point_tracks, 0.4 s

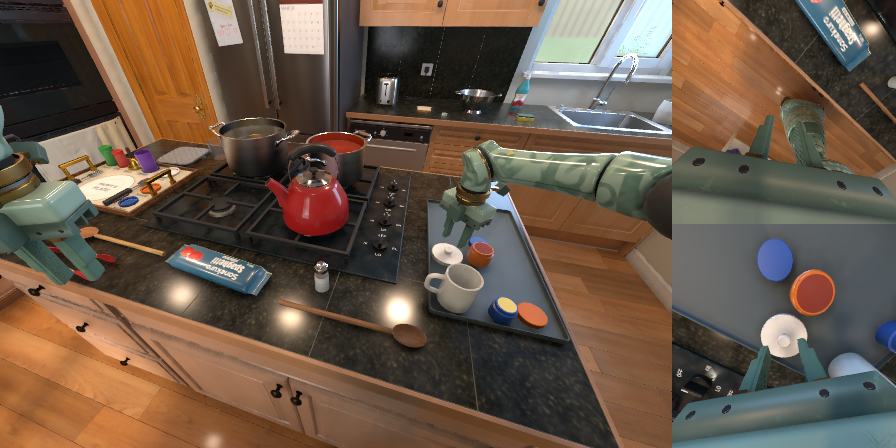R 309 36 650, 1 78 63, 48 55 -68, 38. L -346 64 332, 0 78 62, 98 -12 14, 28. Base. Head -10 39. Camera 508, 0 -78 -63
0: (468.6, 197.9, 0.575)
1: (444.8, 230.3, 0.670)
2: (462.8, 243.3, 0.630)
10: (-0.6, 193.7, 0.257)
11: (95.7, 268.1, 0.335)
12: (55.0, 273.3, 0.328)
base: (0.000, 0.000, 0.000)
head: (-0.174, 0.681)

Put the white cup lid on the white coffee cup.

0: (462.8, 211.5, 0.598)
1: (440.5, 241.0, 0.693)
2: (457.6, 254.1, 0.653)
10: (-0.3, 193.7, 0.257)
11: (95.9, 268.1, 0.335)
12: (55.2, 273.3, 0.328)
